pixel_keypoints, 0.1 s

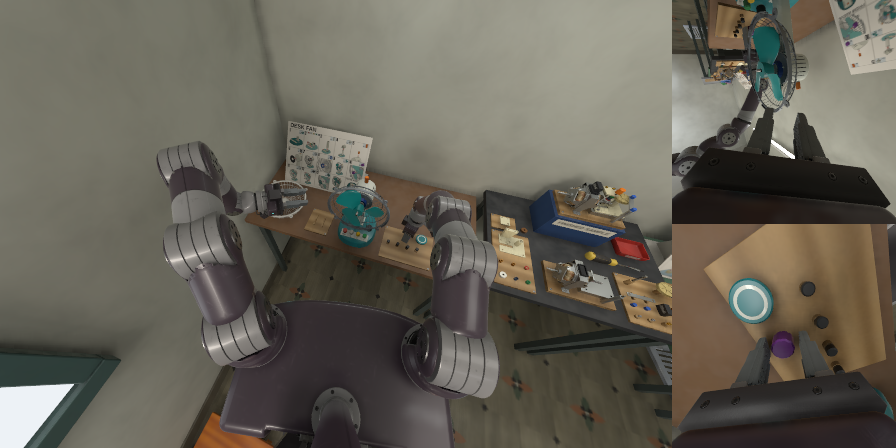R 322 54 1008, 0 54 84, -58 69 -44, 42. L -113 -92 769, 94 -13 33, -21 -95 24, 30. Base. Camera 900, 0 -55 -84

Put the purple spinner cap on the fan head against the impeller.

R578495500571514492569519509 L430464500 B500500500
